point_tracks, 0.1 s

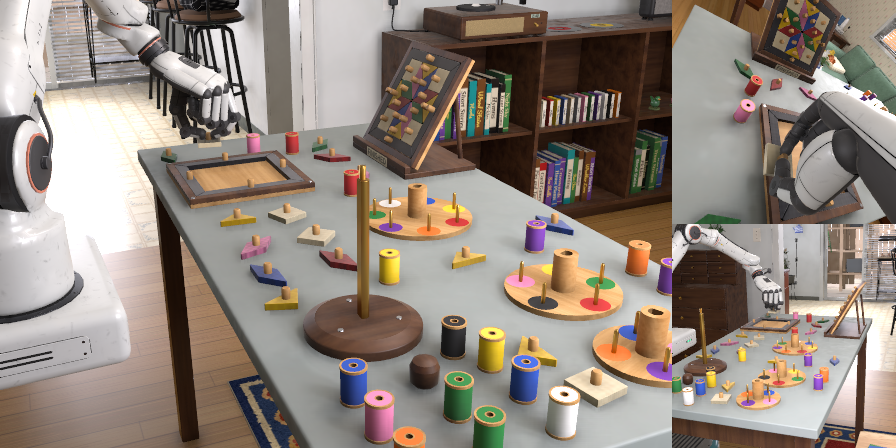R -260 -170 1593, 7 93 37, 99 -2 -14, 0, tips 25 51 154, 26 79 157, 9 63 90, -14 58 80, -31 59 73. Base. Camera 1246, -1 -93 -37
0: (200.8, 81.8, 1.548)
1: (203.7, 140.1, 1.594)
2: (213.2, 139.8, 1.591)
3: (0.025, 0.051, 0.154)
4: (0.026, 0.079, 0.157)
5: (0.009, 0.063, 0.090)
6: (-0.014, 0.058, 0.080)
7: (-0.031, 0.059, 0.073)
base: (0.000, 0.000, 0.000)

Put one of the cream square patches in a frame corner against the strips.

0: (195.5, 87.2, 1.509)
1: (198.7, 146.9, 1.554)
2: (208.6, 146.3, 1.553)
3: (0.026, 0.056, 0.152)
4: (0.027, 0.074, 0.154)
5: (0.009, 0.064, 0.089)
6: (-0.015, 0.060, 0.080)
7: (-0.030, 0.059, 0.073)
